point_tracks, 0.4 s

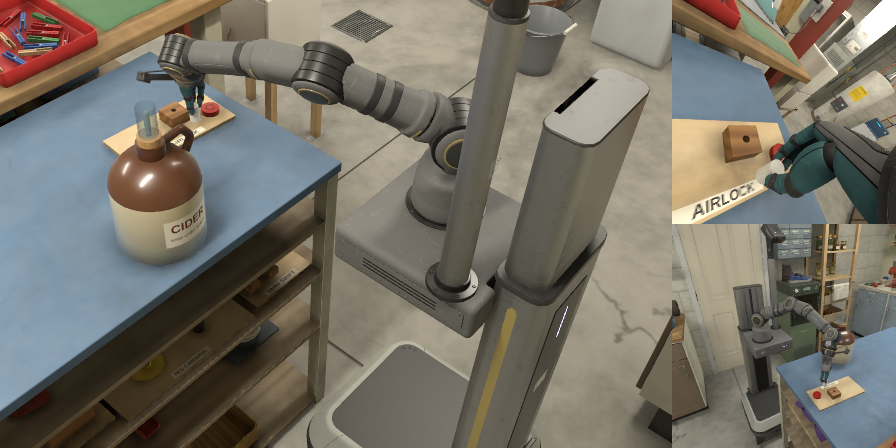R -295 -248 1717, -5 71 70, 13 -69 71, 15, tips 12 22 105, 18 50 106, 4 49 105. Base. Camera 1099, 5 -72 -70
0: (188.3, 53.8, 1.633)
1: (190.6, 108.4, 1.705)
2: (194.8, 98.5, 1.729)
3: (0.012, 0.022, 0.105)
4: (0.018, 0.050, 0.106)
5: (0.004, 0.049, 0.105)
base: (0.000, 0.000, 0.000)

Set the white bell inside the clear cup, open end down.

0: (181.6, 41.1, 1.563)
1: (186.8, 96.7, 1.639)
2: (186.6, 90.8, 1.653)
3: (0.013, 0.028, 0.103)
4: (0.018, 0.046, 0.104)
5: (0.004, 0.048, 0.105)
